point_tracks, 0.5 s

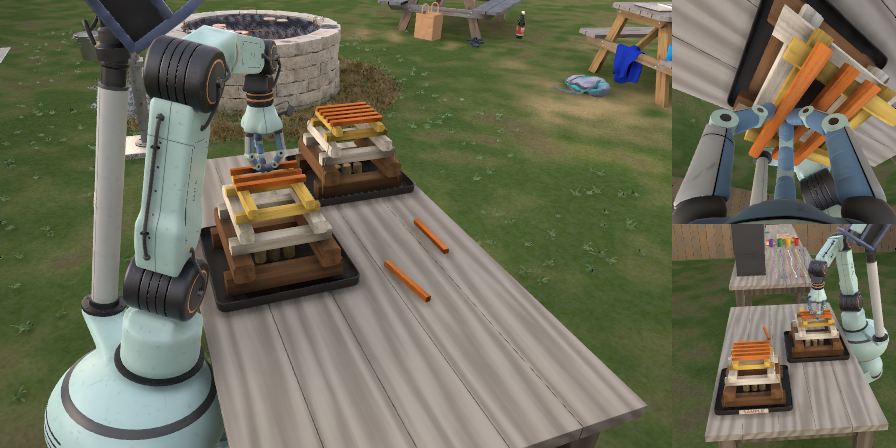R -168 -136 1265, 0 88 47, 34 45 -83, 10, tips 0 -19 146, 7 7 143, -6 7 143. Base. Camera 763, 2 -86 -52
0: (260.2, 115.6, 1.208)
1: (262.0, 163.1, 1.277)
2: (264.9, 167.6, 1.253)
3: (0.000, -0.019, 0.146)
4: (0.007, 0.007, 0.143)
5: (-0.006, 0.007, 0.143)
base: (0.000, 0.000, 0.000)

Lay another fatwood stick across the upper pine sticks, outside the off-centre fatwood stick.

0: (260.3, 117.4, 1.210)
1: (261.0, 162.9, 1.290)
2: (266.2, 171.1, 1.245)
3: (0.000, -0.024, 0.146)
4: (0.022, 0.012, 0.147)
5: (-0.022, 0.013, 0.147)
